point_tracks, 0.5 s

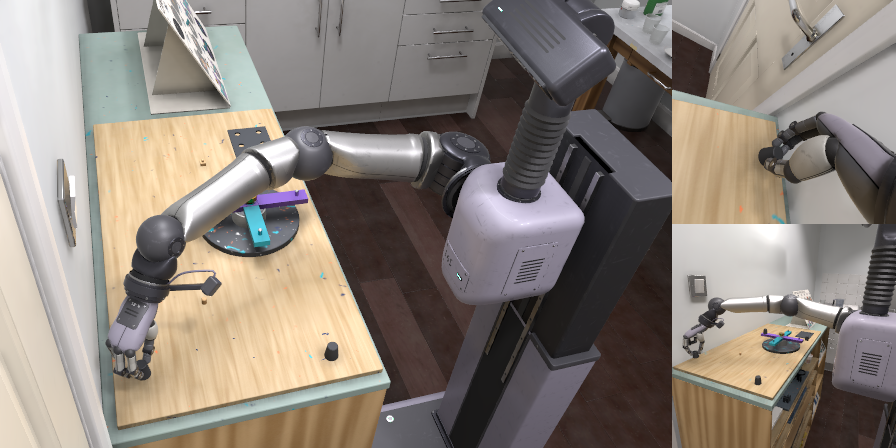R -295 212 979, -9 73 67, -41 59 -70, 13, tips 13 25 105, 20 52 105, 5 50 106, -8 34 50. Base. Camera 898, 9 -73 -67
0: (130.0, 312.6, 0.898)
1: (146.1, 355.5, 0.991)
2: (132.4, 372.0, 0.967)
3: (0.013, 0.025, 0.105)
4: (0.020, 0.052, 0.105)
5: (0.005, 0.050, 0.106)
6: (-0.008, 0.034, 0.050)
base: (0.000, 0.000, 0.000)

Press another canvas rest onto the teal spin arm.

0: (186.3, 242.6, 0.966)
1: (190.9, 291.0, 1.054)
2: (191.4, 300.5, 1.040)
3: (0.013, 0.037, 0.101)
4: (0.019, 0.047, 0.103)
5: (0.005, 0.043, 0.103)
6: (-0.008, 0.035, 0.047)
